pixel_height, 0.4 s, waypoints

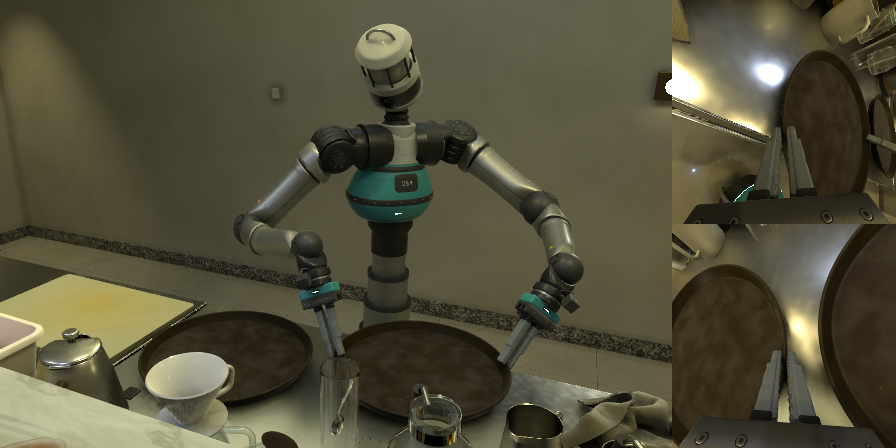R 5 605 1006, 28 85 -46, -88 41 23, 8. L 353 603 971, -58 72 -38, -77 -64 -5, 8. Camera 629, 0 31 95, 100 -1 0

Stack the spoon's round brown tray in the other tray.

R333338048500500500492 L504347051499500500492
